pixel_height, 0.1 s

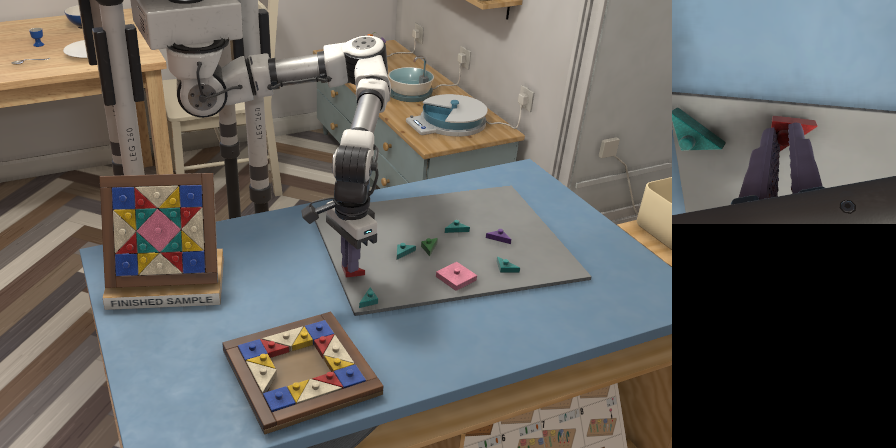R 39 891 1233, 0 100 1, -54 0 84, 11. Base. Camera 936, 1 54 84, 100 -1 0

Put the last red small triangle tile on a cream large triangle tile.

R347255069500498500489 B500500500
